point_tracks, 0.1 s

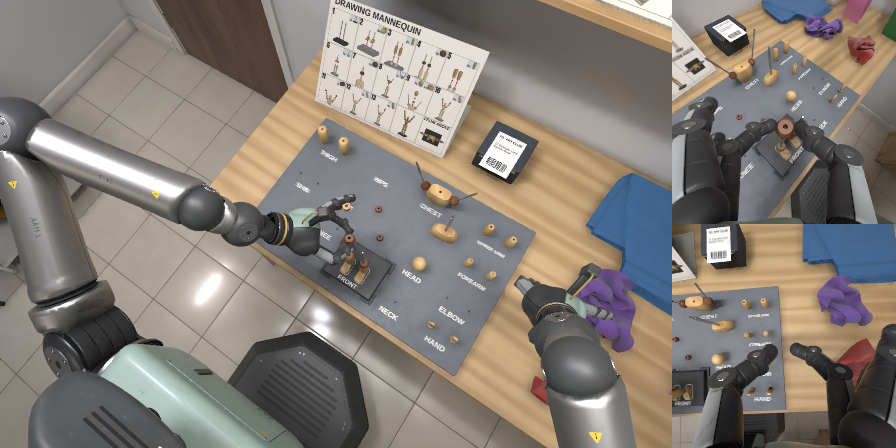R 384 124 754, 35 -13 93, 82 52 -24, 13, tips 0 -16 144, 23 102 129, 0 15 146, -23 99 132. L 23 28 840, 80 12 59, 10 94 -32, 18, tips 0 21 145, 23 -80 144, 0 -16 147, -23 -79 144. Base. Camera 1049, -9 -32 -94
0: (552.8, 312.3, 0.642)
1: (534.9, 285.5, 0.758)
2: (552.0, 295.5, 0.750)
3: (0.000, -0.016, 0.144)
4: (0.023, 0.102, 0.129)
5: (0.000, 0.015, 0.146)
6: (-0.023, 0.099, 0.132)
10: (296.5, 230.5, 0.769)
11: (347.3, 245.8, 0.834)
12: (345.3, 228.0, 0.846)
13: (0.000, 0.021, 0.145)
14: (0.023, -0.080, 0.144)
15: (0.000, -0.016, 0.147)
16: (-0.023, -0.079, 0.144)
base: (0.000, 0.000, 0.000)

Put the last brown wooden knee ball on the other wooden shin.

0: (552.7, 312.4, 0.642)
1: (534.8, 285.5, 0.757)
2: (552.0, 295.6, 0.749)
3: (0.000, -0.017, 0.144)
4: (0.023, 0.103, 0.130)
6: (-0.023, 0.102, 0.130)
10: (292.7, 231.9, 0.772)
11: (343.1, 243.1, 0.840)
12: (341.9, 232.3, 0.848)
13: (0.000, 0.015, 0.143)
14: (0.023, -0.079, 0.144)
15: (0.000, -0.007, 0.143)
16: (-0.023, -0.078, 0.144)
